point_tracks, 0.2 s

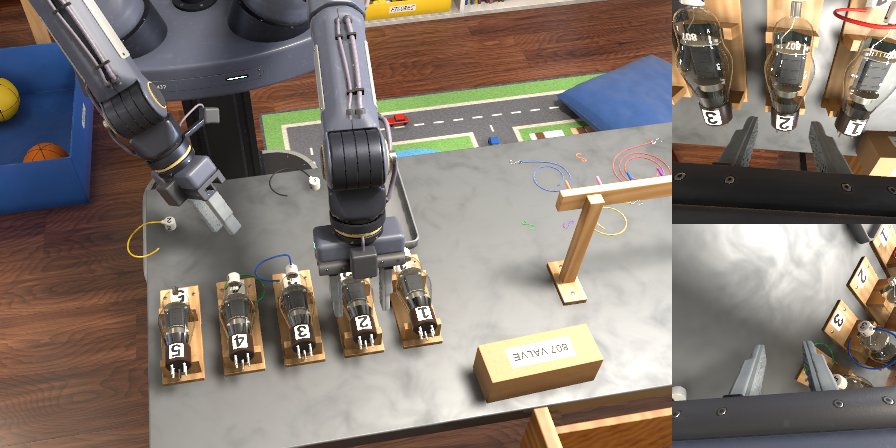R -174 0 1198, 48 72 50, 66 8 -75, 38. L 34 106 1053, 5 82 58, 99 -13 10, 53. Camera 1768, -1 -64 -77
0: (176.7, 163.6, 1.138)
1: (212.1, 221.4, 1.220)
2: (232.6, 224.4, 1.176)
10: (357.2, 229.6, 0.984)
11: (386.7, 297.9, 1.056)
12: (333.7, 305.5, 1.049)

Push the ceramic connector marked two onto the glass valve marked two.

0: (160.5, 165.6, 1.134)
1: (201.5, 214.6, 1.226)
2: (219.3, 222.6, 1.181)
10: (357.0, 229.6, 0.984)
11: (386.6, 297.9, 1.056)
12: (333.5, 305.4, 1.049)
